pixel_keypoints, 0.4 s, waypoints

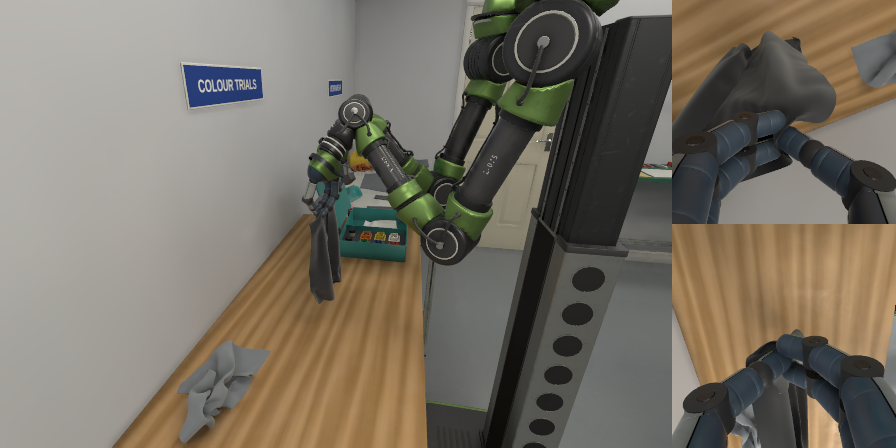R -8 -101 1027, 0 92 38, 98 8 -19, 0, tips 0 -3 146, 12 4 146, -12 5 147. L -45 -33 867, -17 87 47, -69 23 -68, 0, tips 0 4 142, 12 -8 145, -12 -8 145. Base. Camera 1494, 0 -92 -38

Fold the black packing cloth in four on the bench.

R496386500491447501500449499t500523486i500484492m500482491 L488411500478480500484478500t500489494i500511495m500512495 B500500500
